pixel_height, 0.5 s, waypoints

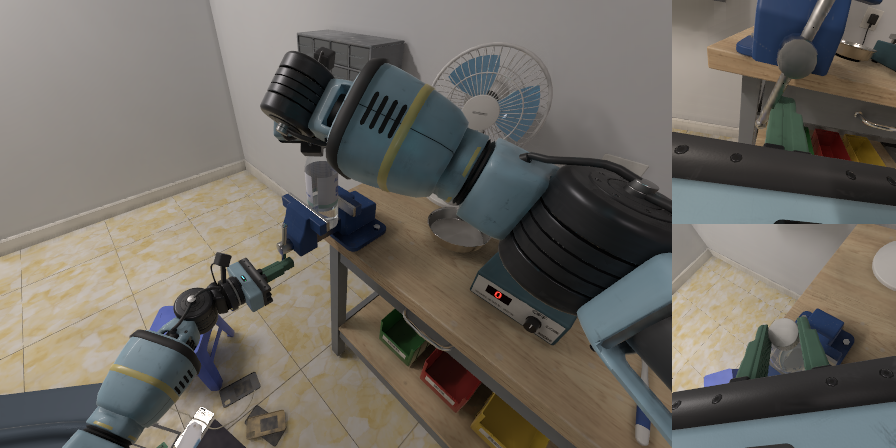R -30 226 516, 6 60 80, 100 -1 -7, 30. L -113 501 454, 76 5 64, 64 0 -77, 0. Camera 494, 0 64 77, 100 0 0

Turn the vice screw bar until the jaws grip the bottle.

R319140267500500500470 L270226070499499501501
